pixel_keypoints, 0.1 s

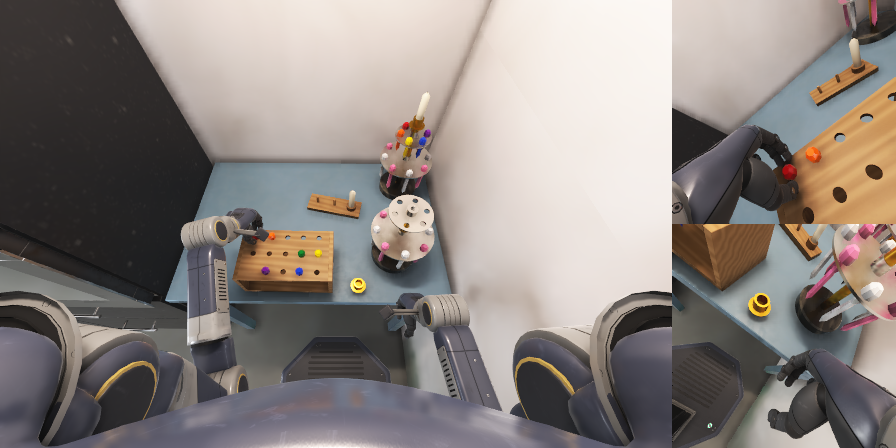R 190 276 677, -1 83 56, 0 -56 83, 41, tips 15 19 124, 24 75 126, 7 74 125, -10 40 66, -22 39 60. L -243 31 740, 0 51 86, -7 86 -51, 28, tips 15 -25 124, 24 -68 126, 6 -68 125, -10 -40 66, -22 -39 59. Base. Head 0 59. Camera 786, 0 -52 -86

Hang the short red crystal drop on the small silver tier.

R575604500570665495565631505t500499500m500500500r500500499l501500499 L406481504418522507421505500t500499500i500500499m501500500r499500500l501500500
